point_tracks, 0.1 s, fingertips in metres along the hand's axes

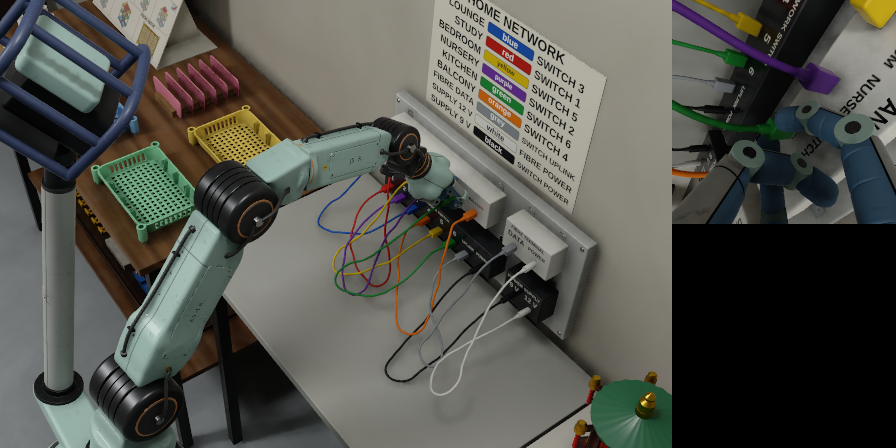R 228 -50 1818, 51 38 77, 67 -74 -7, 22, tips 0 28 102, 12 -6 140, -12 -7 140. Base. Camera 1465, 1 -72 -70
0: (424.1, 171.8, 1.725)
1: (443.3, 205.5, 1.819)
2: (457.5, 189.9, 1.816)
3 thumb: (0.000, 0.028, 0.102)
4 index: (0.012, -0.006, 0.140)
5 middle: (-0.012, -0.007, 0.140)
base: (0.000, 0.000, 0.000)

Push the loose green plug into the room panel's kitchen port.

0: (428.4, 171.1, 1.731)
1: (447.9, 204.0, 1.825)
2: (461.1, 189.5, 1.823)
4 index: (-0.012, -0.001, 0.130)
5 middle: (0.011, -0.003, 0.130)
